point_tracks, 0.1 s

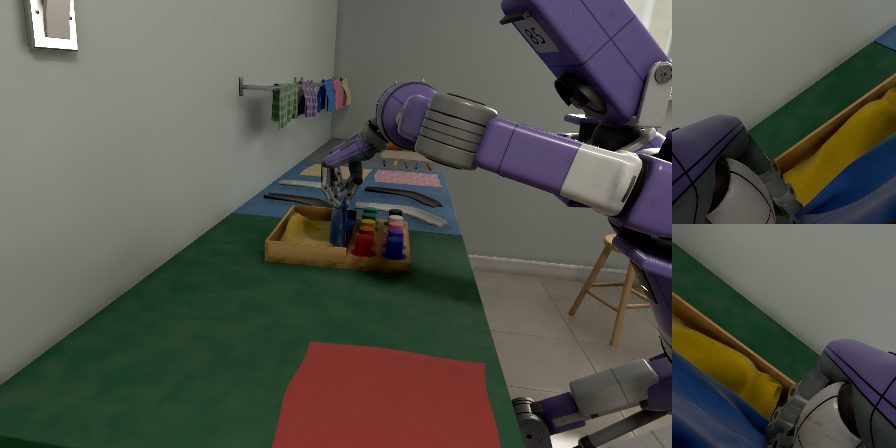R 18 -94 1238, -8 96 26, -100 -8 1, 0, tips 15 36 122, 21 47 125, 4 44 124, -13 47 122. L 5 -48 1040, -8 96 25, 99 10 -6, 0, tips 16 -32 123, 21 -47 124, 4 -45 124, -13 -47 121. Base. Camera 385, 6 -95 -29
0: (346.1, 137.0, 1.206)
1: (346.1, 185.8, 1.238)
2: (338.1, 185.1, 1.238)
3: (0.015, 0.036, 0.122)
4: (0.021, 0.047, 0.125)
5: (0.004, 0.044, 0.124)
6: (-0.013, 0.047, 0.122)
10: (342.2, 142.7, 1.009)
11: (342.3, 200.7, 1.039)
12: (332.8, 199.8, 1.040)
13: (0.016, -0.032, 0.123)
14: (0.021, -0.047, 0.124)
15: (0.004, -0.045, 0.124)
16: (-0.013, -0.047, 0.121)
base: (0.000, 0.000, 0.000)

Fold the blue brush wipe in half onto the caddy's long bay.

0: (342.6, 138.6, 1.204)
1: (342.9, 187.3, 1.237)
2: (334.9, 186.7, 1.237)
3: (0.020, 0.072, 0.103)
4: (0.018, 0.023, 0.110)
5: (0.005, 0.035, 0.118)
10: (338.8, 146.3, 1.007)
11: (338.9, 204.1, 1.039)
12: (329.4, 203.2, 1.040)
13: (0.021, -0.072, 0.103)
14: (0.018, -0.024, 0.111)
15: (0.006, -0.034, 0.118)
16: (-0.013, -0.048, 0.121)
